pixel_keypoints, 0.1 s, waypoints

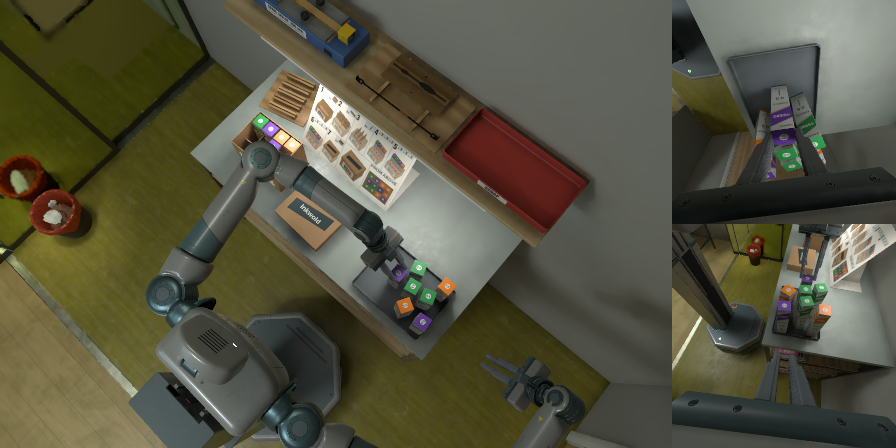R 425 386 1388, -39 -12 91, 65 -74 18, 16. L 193 149 1560, 42 55 72, 67 -72 17, 40. Base. Camera 1723, -5 -28 -96

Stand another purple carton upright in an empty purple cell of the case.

R682731500647713500654697500 L547537487566559487555577488 B500500500
